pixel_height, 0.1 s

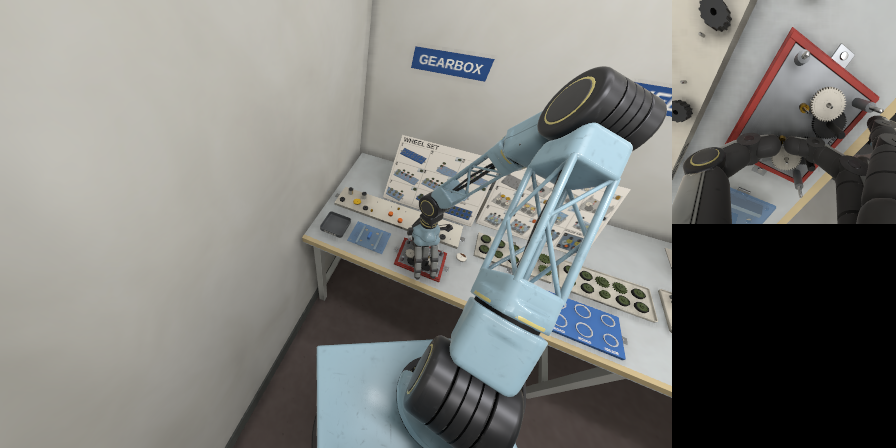R 330 915 591, 1 100 -4, 7 -4 -100, 3, tips 0 -16 158, 30 111 167, 0 10 160, -30 111 167. Base. Camera 930, 0 78 63, 100 0 0

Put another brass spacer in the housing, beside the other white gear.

R416251015500500500497t500501500i500499501m500497498r500499500 B500500500
